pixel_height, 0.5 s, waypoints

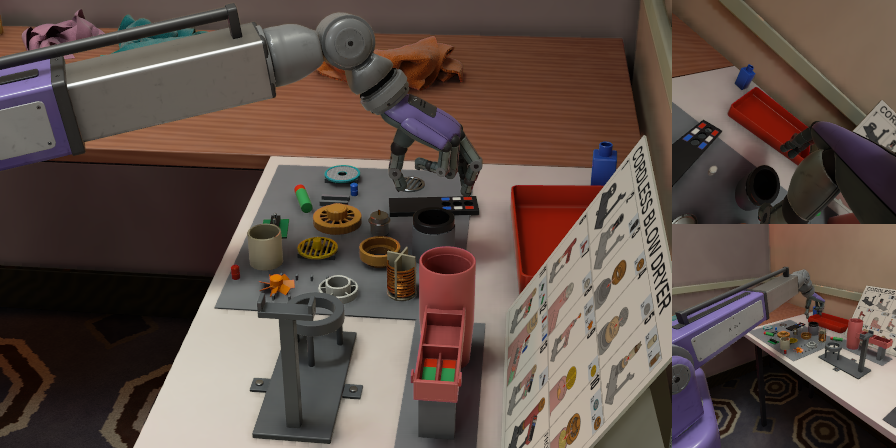R 105 683 1319, 0 100 0, 99 0 -15, 71, tips 15 5 122, 24 90 123, 6 91 123, -9 32 78, -18 32 70. Base. Camera 795, -2 49 87, 100 4 0

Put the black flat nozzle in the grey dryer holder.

R432212068500500500501t500500500i500500500m500500500r500499499l500500500 B500500500
